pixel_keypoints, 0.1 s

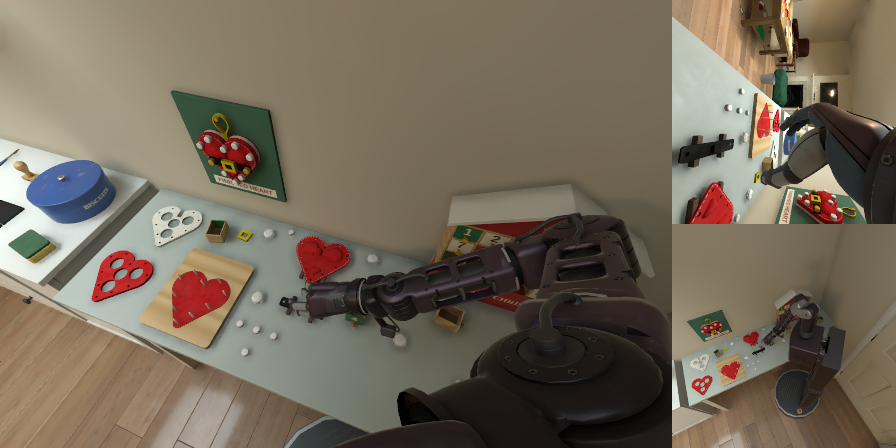R -49 152 628, -40 -3 91, -89 24 -39, 60, tips 12 3 105, 20 76 105, 5 75 105, -8 34 55, -18 33 50. Base. Head -26 52. Camera 1521, 0 -62 -78

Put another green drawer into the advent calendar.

R494645488501604492460613509i500500500m500499500r500500500l500500499 B500500500 E501500
